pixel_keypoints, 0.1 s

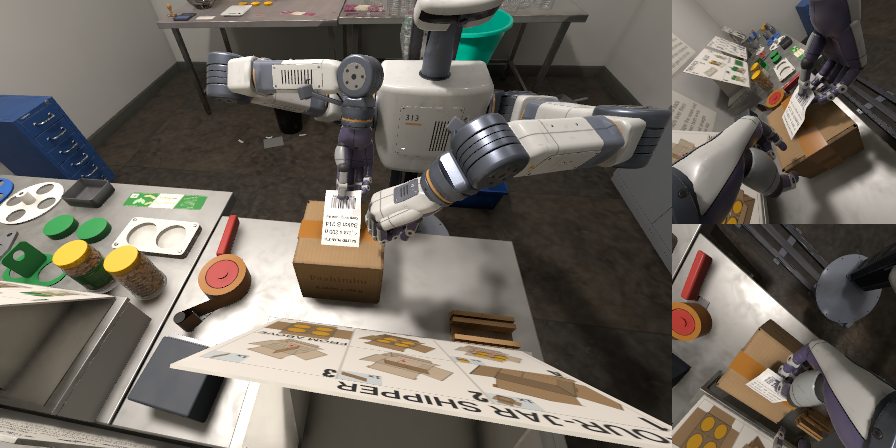R 13 -60 613, -12 98 -16, 5 16 99, 0, tips 15 42 124, 21 54 125, 4 53 125, -13 50 121, -27 52 110. L 98 18 546, 5 64 76, 99 6 -11, 21, tips 15 -21 124, 15 -72 126, 7 -43 74, -10 -40 66, -21 -39 59. Base. Camera 635, -5 -64 -76

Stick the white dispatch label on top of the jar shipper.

R512370475505451473505455474t501509497i499495498m500498499r500500500l500500500 L559440501562514501542512500t500500500i500500500m500500500r500500500l500500500 B500500500
